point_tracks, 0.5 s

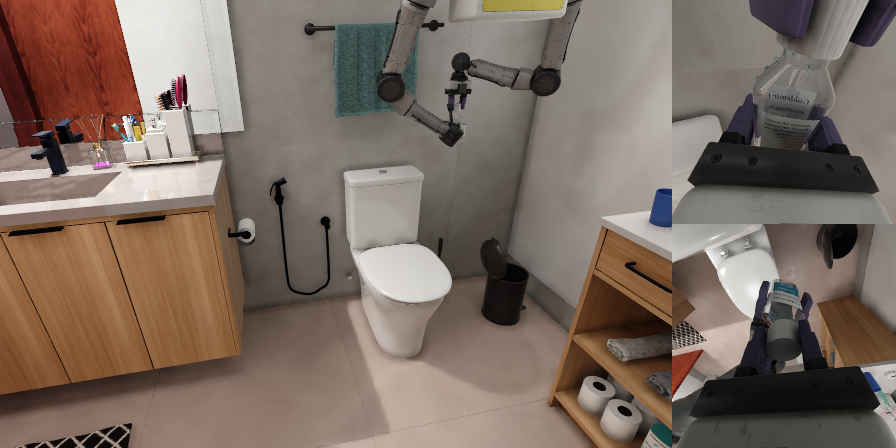R 512 -500 1580, 3 91 42, 99 -7 8, 35. L 518 -419 1628, 35 -37 86, 94 12 -33, 60. Base. Camera 1385, -3 -90 -44
0: (458.5, 75.0, 1.530)
1: (449.1, 105.7, 1.578)
2: (461.8, 105.1, 1.582)
10: (451.2, 131.6, 1.525)
11: (463.0, 127.4, 1.615)
12: (443.9, 126.9, 1.642)
base: (0.000, 0.000, 0.000)

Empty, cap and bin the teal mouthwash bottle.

0: (458.4, 75.0, 1.530)
1: (452.9, 105.5, 1.580)
2: (457.6, 105.3, 1.581)
10: (451.5, 131.6, 1.524)
11: (461.6, 127.4, 1.617)
12: (444.7, 126.9, 1.640)
base: (0.000, -0.023, 0.000)
